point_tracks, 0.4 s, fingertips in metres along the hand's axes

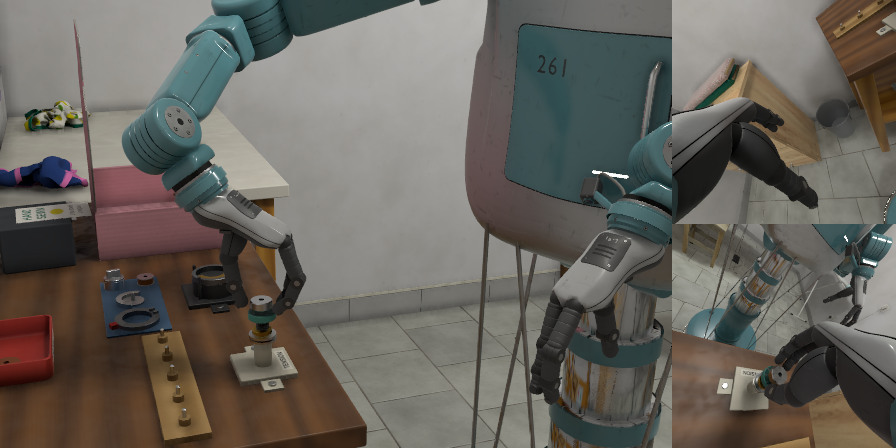R -89 88 998, 0 94 33, 98 6 -19, 32, tips 15 23 125, 24 70 125, 7 71 126. L 240 140 835, 0 94 33, 75 -22 63, 96, tips 15 12 123, 21 -106 124, 4 -106 125. Camera 1306, 0 -94 -33
0: (256.6, 201.0, 0.959)
1: (239.0, 295.6, 1.003)
2: (281.1, 299.2, 0.993)
3 thumb: (0.015, 0.023, 0.125)
4 index: (0.024, 0.070, 0.125)
5 middle: (0.007, 0.071, 0.126)
10: (589.2, 251.2, 0.795)
11: (609.1, 346.0, 0.871)
12: (542.4, 383.7, 0.798)
13 thumb: (0.015, 0.012, 0.123)
14 index: (0.021, -0.106, 0.124)
15 middle: (0.004, -0.106, 0.125)

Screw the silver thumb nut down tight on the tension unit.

0: (256.9, 201.0, 0.958)
1: (243.3, 303.5, 0.981)
2: (275.2, 291.8, 1.013)
3 thumb: (0.015, 0.026, 0.125)
4 index: (0.024, 0.068, 0.125)
5 middle: (0.007, 0.068, 0.126)
10: (589.7, 251.0, 0.795)
11: (609.4, 345.8, 0.871)
12: (542.8, 383.5, 0.798)
